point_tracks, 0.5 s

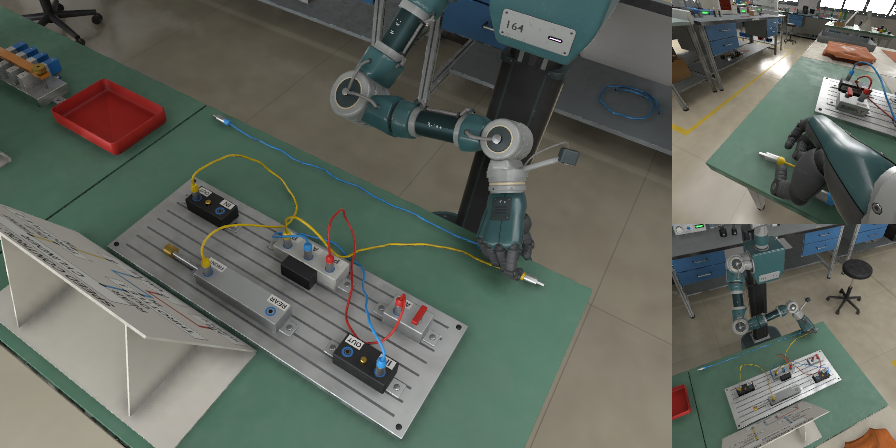R 325 76 956, 40 77 50, -50 64 -58, 15, tips 17 26 107, 17 68 108, 7 43 74, -10 40 66, -21 39 59. Base. Camera 782, 3 -66 -75
0: (505.3, 213.2, 0.896)
1: (525.5, 260.2, 0.966)
2: (519.4, 273.9, 0.946)
3: (0.017, 0.026, 0.107)
4: (0.017, 0.068, 0.108)
5: (0.007, 0.043, 0.074)
6: (-0.010, 0.040, 0.066)
7: (-0.021, 0.039, 0.059)
base: (0.000, 0.000, 0.000)

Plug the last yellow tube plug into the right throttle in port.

0: (506.7, 229.1, 0.912)
1: (526.5, 274.0, 0.982)
2: (520.7, 287.8, 0.962)
4: (0.017, 0.068, 0.107)
5: (0.007, 0.044, 0.073)
